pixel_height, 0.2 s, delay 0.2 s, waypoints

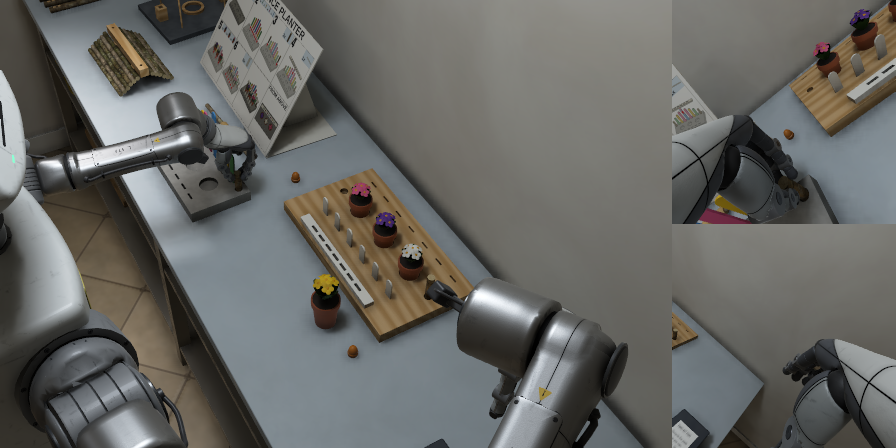R 244 812 520, 0 100 0, 79 0 61, 104, tips 9 -10 133, 25 112 135, 7 113 135, -11 113 131. L -189 1252 1311, -1 100 4, -86 1 -51, 10, tips 16 -36 134, 26 -62 136, 6 -63 135, -12 -47 60. Base. Camera 1327, 2 73 68, 100 -2 0

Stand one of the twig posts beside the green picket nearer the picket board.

R530374515500500500500 L236163104500500500523t498510500i500487499m500488500r501503508 B500501500
